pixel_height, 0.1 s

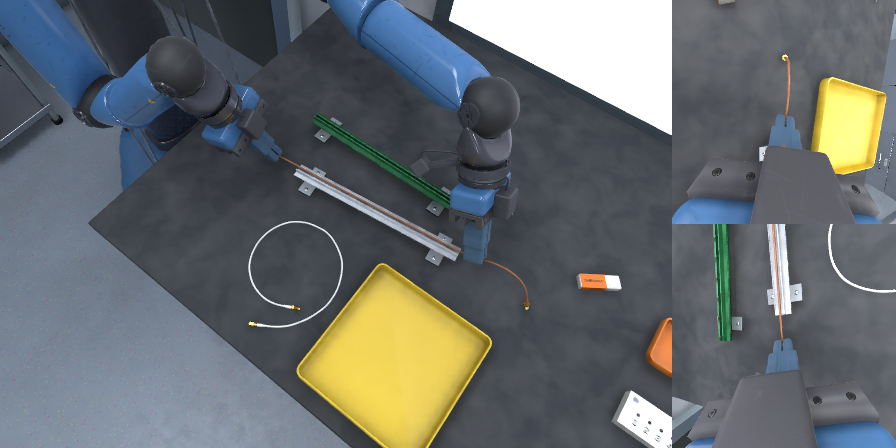R -106 667 461, 44 90 3, -42 24 -88, 1. L 214 658 274, 9 84 -53, -61 -37 -70, 1. Camera 705, 1 90 44, 100 -1 0

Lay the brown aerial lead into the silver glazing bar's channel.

R269151037500500500499 L474252045500500500499
